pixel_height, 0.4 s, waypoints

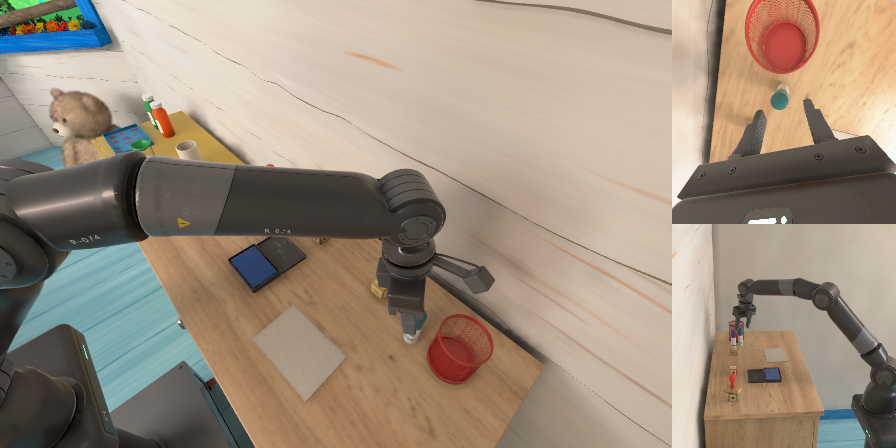R 121 460 241, 19 98 -6, -27 -1 -96, 54. Camera 569, -1 73 69, 100 1 0

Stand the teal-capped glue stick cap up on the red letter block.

R417326055501502502466
